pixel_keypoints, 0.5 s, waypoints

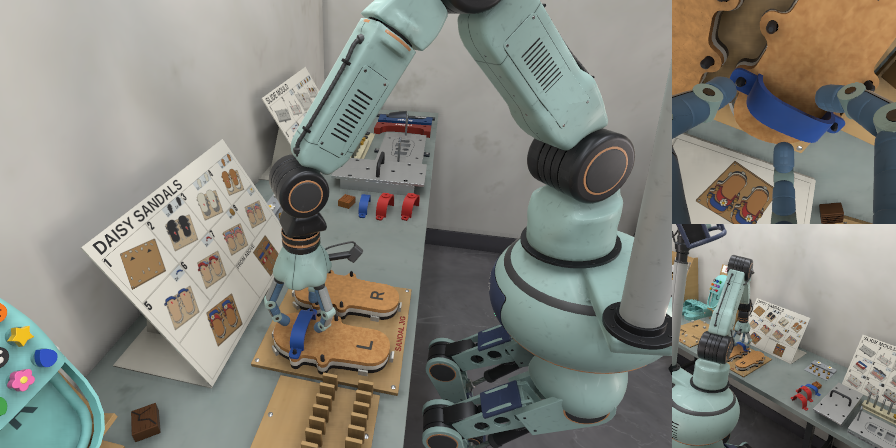R -54 159 721, 0 85 52, -25 51 -82, 61, tips 0 -47 146, 30 17 147, -30 17 147. Base. Camera 587, -1 -84 -54

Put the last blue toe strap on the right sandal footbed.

R469522503481584504461630501t500499500i501501500m499501500 B500500500
